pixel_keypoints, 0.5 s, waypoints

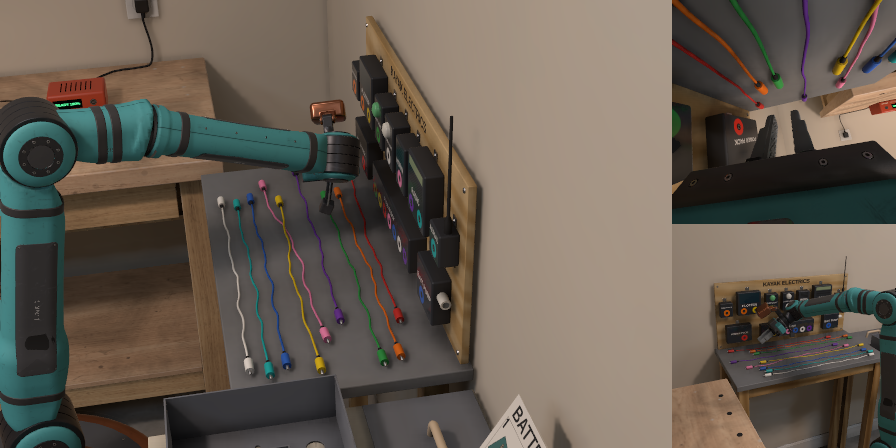R -23 -105 2104, -11 8 99, -99 10 -12, 20. Camera 1088, -3 -85 -52

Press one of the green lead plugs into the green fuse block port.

R496431510499440510480443509
